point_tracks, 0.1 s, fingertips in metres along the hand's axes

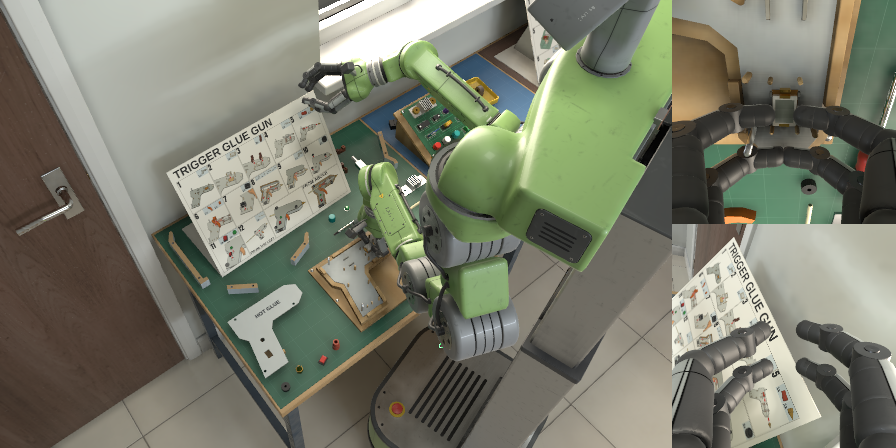R -60 -295 1339, -92 21 33, -19 -98 9, 20, tips 18 -18 147, 18 18 146, -18 18 146, -18 -18 146. L 100 48 1490, 3 55 83, -60 -65 46, 12, tips 18 14 130, 18 -14 130, -18 -6 128, -18 6 128. Base. Camera 2009, 0 -58 -81
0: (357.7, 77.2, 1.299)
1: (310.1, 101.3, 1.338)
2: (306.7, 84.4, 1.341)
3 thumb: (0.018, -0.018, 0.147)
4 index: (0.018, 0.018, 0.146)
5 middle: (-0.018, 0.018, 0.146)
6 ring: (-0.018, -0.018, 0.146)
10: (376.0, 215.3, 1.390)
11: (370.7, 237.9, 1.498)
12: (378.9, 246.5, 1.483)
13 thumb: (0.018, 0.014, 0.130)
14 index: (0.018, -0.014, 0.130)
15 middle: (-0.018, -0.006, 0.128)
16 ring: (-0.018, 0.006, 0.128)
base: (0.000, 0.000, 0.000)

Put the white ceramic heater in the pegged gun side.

0: (357.5, 77.0, 1.299)
1: (310.0, 101.2, 1.338)
2: (306.6, 84.3, 1.342)
4 index: (0.018, 0.018, 0.147)
5 middle: (-0.018, 0.018, 0.147)
6 ring: (-0.018, -0.018, 0.147)
10: (376.2, 218.8, 1.398)
11: (372.9, 242.9, 1.502)
12: (377.9, 248.2, 1.493)
13 thumb: (0.018, 0.004, 0.126)
14 index: (0.018, 0.001, 0.124)
15 middle: (-0.018, 0.001, 0.124)
16 ring: (-0.018, -0.001, 0.124)
